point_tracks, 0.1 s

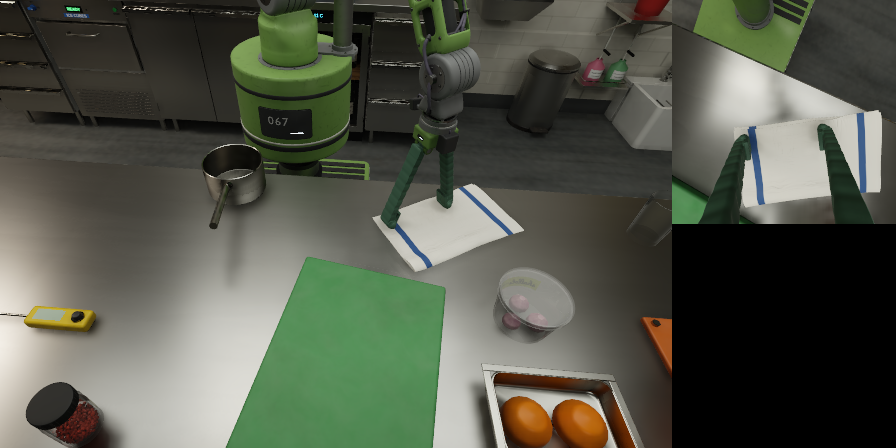R 187 -32 872, -2 70 71, 89 -31 33, 133. Camera 611, 2 -70 -71
0: (426.2, 166.8, 0.787)
1: (388.2, 219.2, 0.847)
2: (442.9, 199.4, 0.897)

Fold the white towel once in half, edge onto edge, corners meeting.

0: (428.8, 167.5, 0.788)
1: (389.9, 219.0, 0.850)
2: (445.9, 200.7, 0.897)
